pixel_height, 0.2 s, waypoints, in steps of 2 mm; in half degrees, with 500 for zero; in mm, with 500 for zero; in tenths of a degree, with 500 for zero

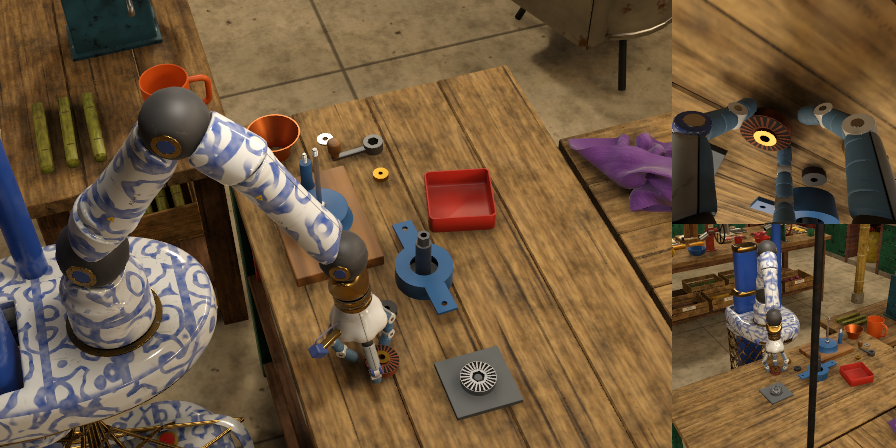R -25 1479 1045, 11 99 -2, -29 5 96, 52, tips 0 -39 147, 21 13 144, -33 20 147. Base. Camera 2295, -4 74 67, 100 5 0

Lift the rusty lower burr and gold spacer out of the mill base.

R367357408501500510485t500511497i500500500m509487496 B500500500
